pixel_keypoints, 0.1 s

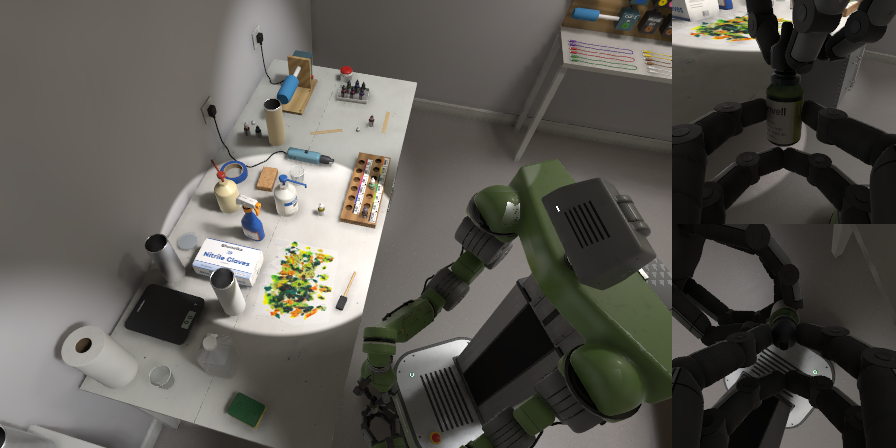R 117 475 1161, 5 77 64, -73 -41 55, 12, tips 18 -13 146, 18 14 146, -18 6 143, -18 -6 143. L 110 534 1187, -26 -61 75, 96 -21 16, 17, tips 18 17 145, 18 -17 146, -18 -5 141, -18 5 141. Base. Camera 1328, 1 -58 -82

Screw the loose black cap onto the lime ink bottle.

R543721495544760497540750495t501512495i501483493m500493497r500507497 L552841500541775499533779501t500470483i500543472m500529481r500471481 B500500500
